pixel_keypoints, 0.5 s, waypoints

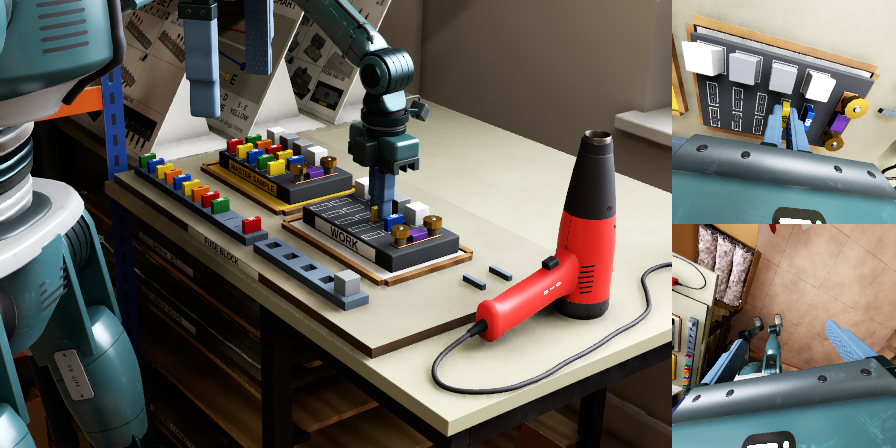R -80 -113 870, -1 92 40, -26 38 -89, 110. L 67 -24 1667, -2 92 40, 58 33 -74, 8. Base. Camera 1491, 1 -92 -40

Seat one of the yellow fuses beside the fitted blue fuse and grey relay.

R394097501425252501368319501 L547372503547489505539482501 B500500500
